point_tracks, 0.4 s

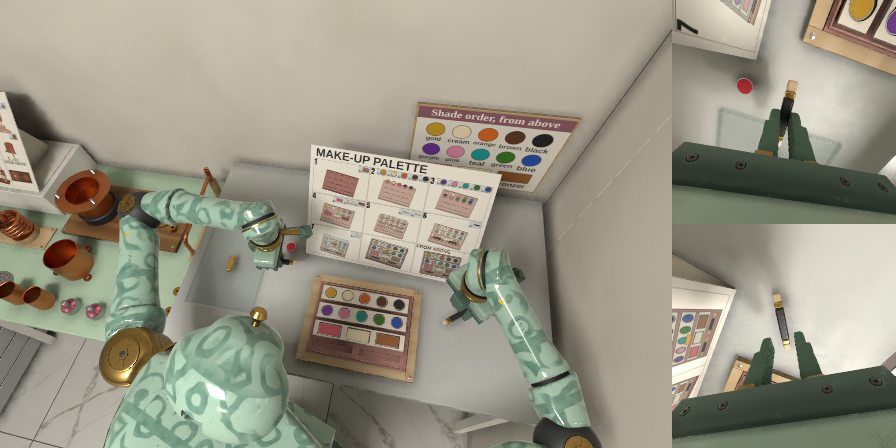R 287 193 888, 4 52 85, 48 74 -48, 27. L -141 87 961, 6 45 89, -12 89 -44, 12. Base. Camera 935, -5 -52 -86
0: (475.3, 287.7, 0.786)
1: (454.8, 299.3, 0.899)
2: (467.8, 316.7, 0.877)
10: (267.0, 238.2, 0.854)
11: (276.2, 264.7, 0.954)
12: (278.6, 252.6, 0.968)
base: (0.000, 0.000, 0.000)

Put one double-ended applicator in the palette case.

0: (476.8, 288.4, 0.799)
1: (457.0, 299.3, 0.912)
2: (469.2, 316.8, 0.890)
10: (288.7, 277.8, 0.804)
11: (296.6, 299.8, 0.906)
12: (298.9, 288.6, 0.917)
